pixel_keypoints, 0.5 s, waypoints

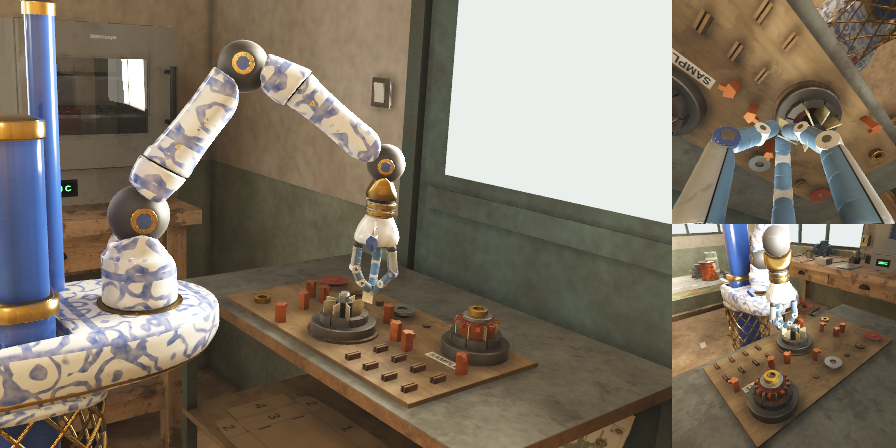R 70 124 1498, -10 96 27, -76 -25 60, 3, tips 0 -15 146, 5 3 145, -7 2 145. Base. Camera 583, 5 -97 -23

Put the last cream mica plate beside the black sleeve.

R535524519532610519520604519t500501500i482498489m518499489 B500500500
